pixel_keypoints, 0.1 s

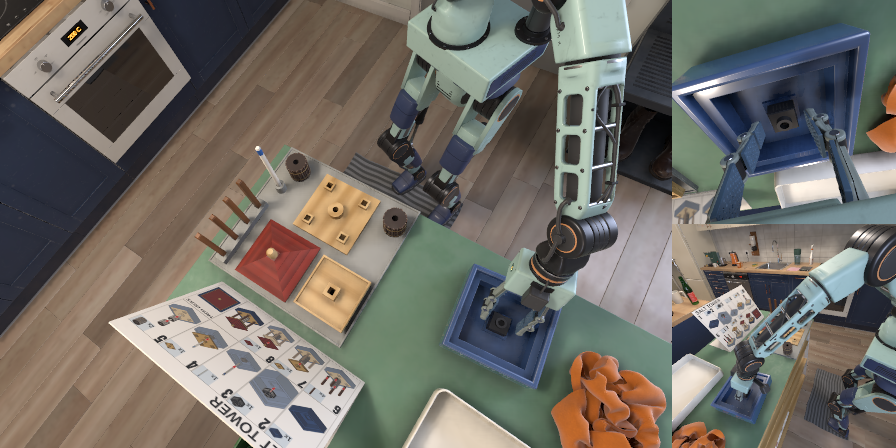R 347 193 761, -5 64 76, 89 38 -26, 60. Base. Camera 879, -13 -36 -93

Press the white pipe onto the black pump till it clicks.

R692572470649609471680630477
